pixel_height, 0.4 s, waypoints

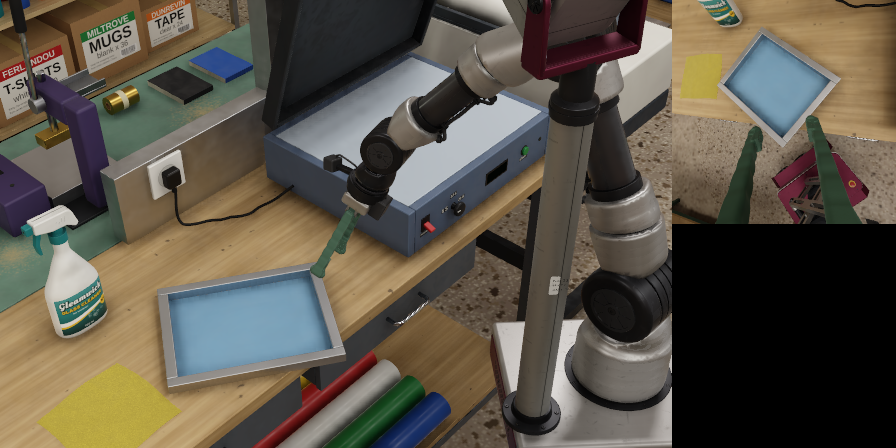R -46 1083 1249, -39 92 5, 43 14 89, 67. Camera 1274, -2 63 78, 100 3 0

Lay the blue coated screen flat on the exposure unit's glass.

R281300147510460514494
